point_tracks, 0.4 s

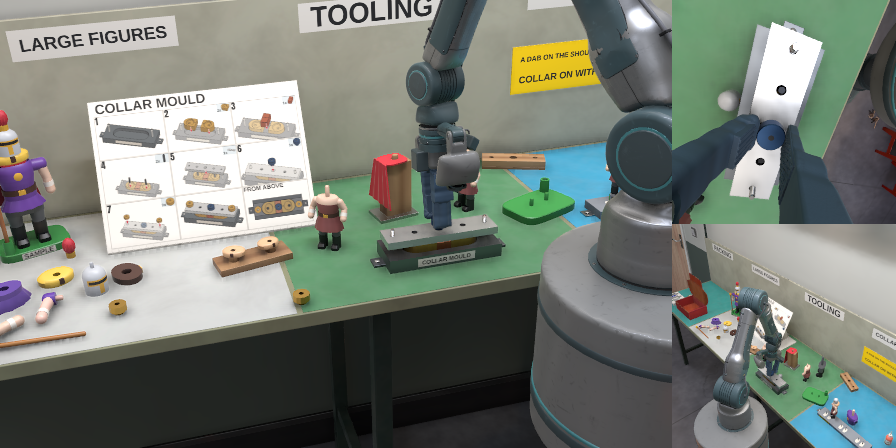R 189 -7 1357, 9 94 32, 22 30 -93, 28. Base. Camera 691, -5 -89 -45
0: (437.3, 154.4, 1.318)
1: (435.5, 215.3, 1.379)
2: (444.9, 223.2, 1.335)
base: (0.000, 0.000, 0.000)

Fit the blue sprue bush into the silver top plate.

0: (437.1, 159.2, 1.322)
1: (437.9, 221.9, 1.371)
2: (442.0, 225.4, 1.352)
